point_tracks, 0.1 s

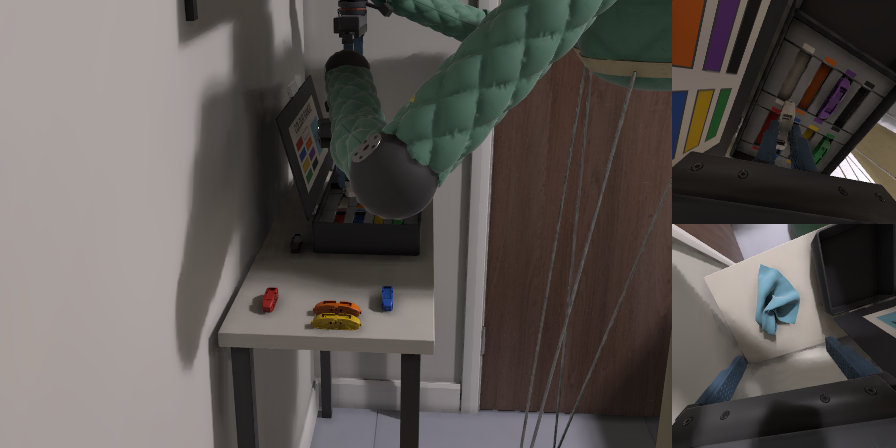R 43 -377 1948, 2 94 35, -21 35 -91, 110. L 25 -86 1594, 2 94 35, 99 -6 11, 17. Base. Camera 593, -2 -93 -35
0: (352.2, 13.3, 1.905)
1: (357.8, 60.3, 2.007)
2: (347.6, 69.7, 1.888)
10: (346.9, 118.9, 1.552)
11: (357.1, 178.7, 1.596)
12: (338.4, 179.7, 1.592)
base: (0.000, 0.000, 0.000)

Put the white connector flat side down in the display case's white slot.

0: (352.3, 13.1, 1.905)
1: (357.8, 60.2, 2.007)
2: (347.6, 69.6, 1.888)
10: (344.6, 114.8, 1.586)
11: (350.5, 173.9, 1.627)
12: (340.4, 174.0, 1.628)
